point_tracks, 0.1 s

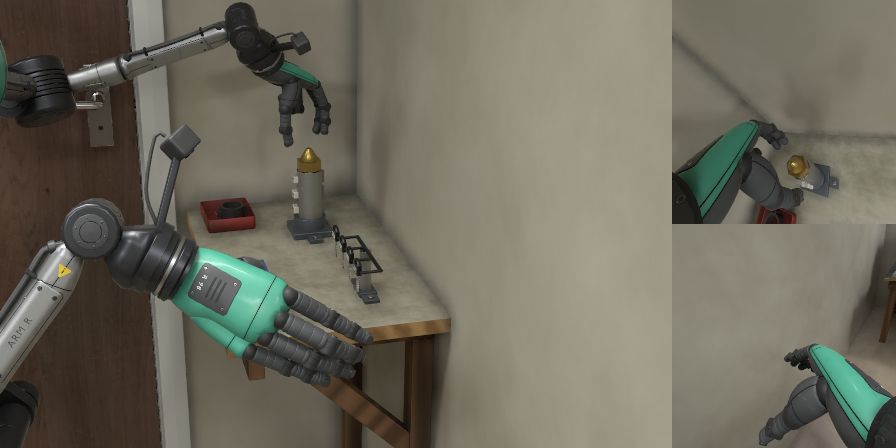R -18 87 971, 60 32 73, 65 33 -68, 96, tips 15 -12 123, 21 106 124, 4 106 125, -13 107 122, -28 104 102. L -53 -154 1739, 9 94 33, -61 31 -73, 67, tips 15 -5 124, 24 -88 125, 7 -88 125, -10 -41 66, -22 -39 60. Base. Camera 692, 0 -93 -37
0: (229.0, 280.1, 0.883)
1: (277.4, 292.3, 1.010)
2: (356.6, 340.8, 0.931)
3: (0.015, -0.012, 0.123)
4: (0.021, 0.106, 0.124)
5: (0.004, 0.106, 0.125)
6: (-0.013, 0.107, 0.122)
7: (-0.028, 0.104, 0.102)
10: (296.6, 60.7, 1.700)
11: (286.7, 137.9, 1.707)
12: (319.7, 125.2, 1.771)
13: (0.015, -0.005, 0.124)
14: (0.024, -0.088, 0.125)
15: (0.007, -0.088, 0.125)
16: (-0.010, -0.041, 0.066)
17: (-0.022, -0.039, 0.060)
base: (0.000, 0.000, 0.000)

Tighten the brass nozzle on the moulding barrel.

0: (228.7, 280.1, 0.883)
1: (277.2, 292.3, 1.010)
2: (356.3, 340.8, 0.931)
10: (274.1, 61.5, 1.684)
11: (279.8, 139.3, 1.679)
12: (304.6, 125.0, 1.752)
13: (0.015, -0.006, 0.124)
